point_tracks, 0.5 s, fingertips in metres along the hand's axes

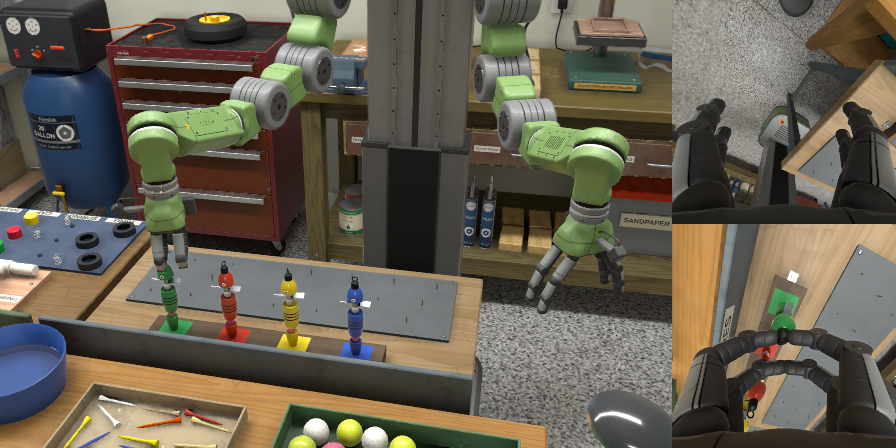R -299 75 1298, 3 86 50, -16 -49 85, 7, tips 19 -12 130, 18 11 130, -18 5 129, -18 -5 129. L 410 116 1203, 3 87 50, -95 18 -26, 126, tips 18 74 147, 18 -74 147, -18 -74 147, -18 74 147. Base. Camera 871, -2 -87 -50
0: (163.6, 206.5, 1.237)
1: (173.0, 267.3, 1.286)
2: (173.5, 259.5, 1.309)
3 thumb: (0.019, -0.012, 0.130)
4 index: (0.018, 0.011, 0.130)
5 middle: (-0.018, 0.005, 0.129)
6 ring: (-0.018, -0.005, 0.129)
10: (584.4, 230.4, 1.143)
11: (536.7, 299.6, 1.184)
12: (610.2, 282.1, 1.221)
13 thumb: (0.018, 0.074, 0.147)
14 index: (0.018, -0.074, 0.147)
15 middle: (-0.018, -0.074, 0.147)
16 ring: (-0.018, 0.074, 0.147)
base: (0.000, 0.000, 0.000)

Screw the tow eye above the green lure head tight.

0: (157.0, 211.6, 1.222)
1: (161.5, 270.9, 1.277)
2: (171.8, 267.3, 1.287)
3 thumb: (0.019, 0.003, 0.121)
4 index: (0.018, -0.011, 0.115)
5 middle: (-0.018, -0.013, 0.115)
6 ring: (-0.018, 0.013, 0.115)
10: (584.4, 230.5, 1.143)
11: (536.7, 299.6, 1.184)
12: (610.2, 282.1, 1.222)
